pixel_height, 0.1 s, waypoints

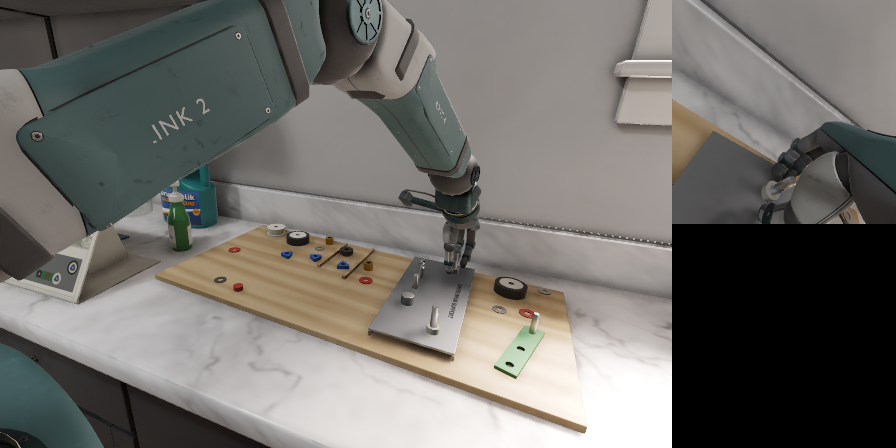R 255 315 665, 0 100 0, 65 0 76, 31, tips 15 22 124, 24 68 126, 6 68 125. Base. Camera 362, 1 34 94, 100 -3 0

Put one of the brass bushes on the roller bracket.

R455235105500500500499t500502500i500502500m500501500 B501500501
